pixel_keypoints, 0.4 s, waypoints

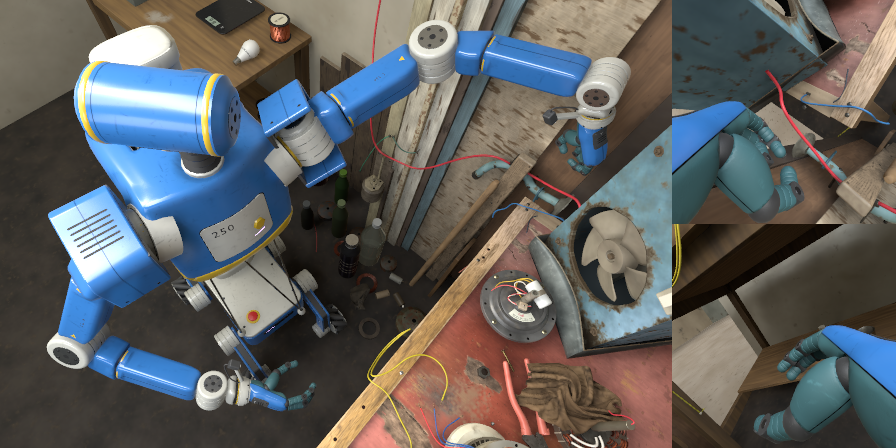R -86 389 1043, 71 -35 61, 64 69 -34, 57, tips 15 11 124, 21 83 125, 4 83 125. L 524 -155 934, -3 2 100, -56 -83 0, 5, tips 17 -32 107, 18 -62 108, 6 -43 74. Base. Camera 1740, 4 -47 -88

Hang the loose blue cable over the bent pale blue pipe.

R427769500456705501476746499t500500500i500501500m500501500 L760380488722391489727401489t500500500i499500500m500500500 B500500500
